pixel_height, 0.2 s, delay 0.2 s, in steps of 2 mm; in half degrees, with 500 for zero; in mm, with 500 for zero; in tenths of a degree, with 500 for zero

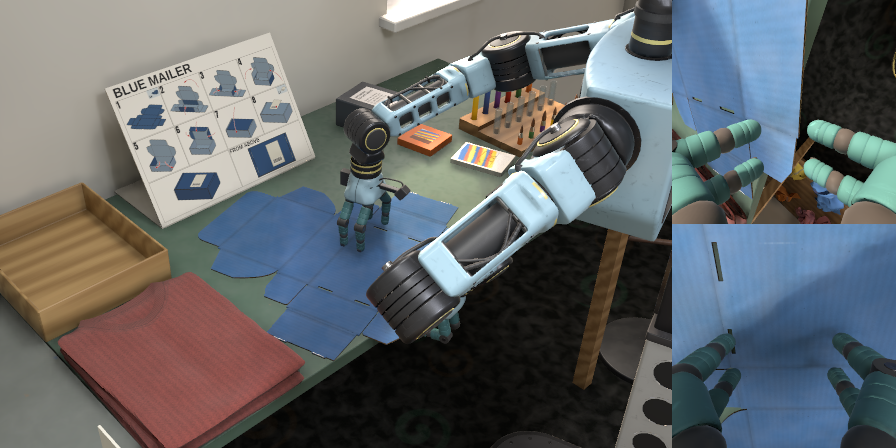R 59 970 1352, 0 100 0, -50 0 -87, 86, tips 19 -51 131, 19 51 131, -19 51 131, -19 -51 131. L 131 996 1116, -48 83 28, 72 56 -41, 33, tips 19 25 110, 19 -25 109, -19 -25 109, -19 25 109. Base. Camera 1807, 0 58 82, 100 0 0

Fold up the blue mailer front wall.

R364240404500500501501t500500500i500500500m500500500r500500500 L406325395502500501501t500500500i500500500m500500500r500500500 B500500500
